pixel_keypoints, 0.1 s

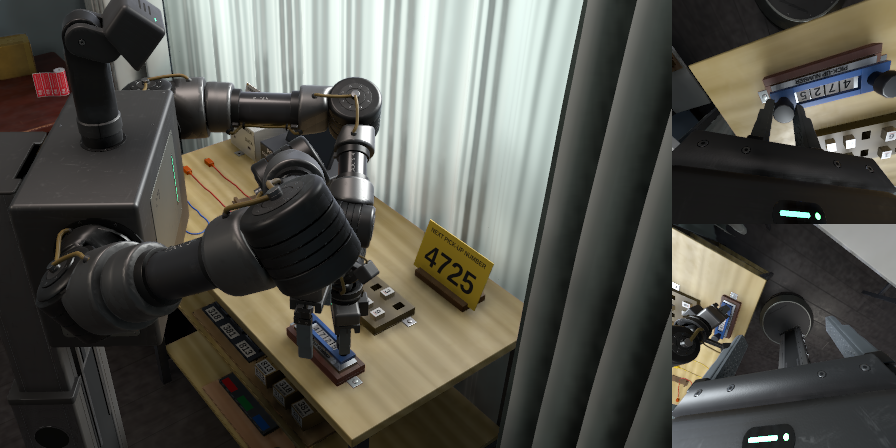R -32 153 1205, 0 81 59, -22 57 -79, 110. L 14 230 1525, -1 81 59, -12 -58 80, 27. Base. Camera 1164, 0 -81 -59

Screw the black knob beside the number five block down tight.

R477556500 L507605500510663498503684502 B500500500
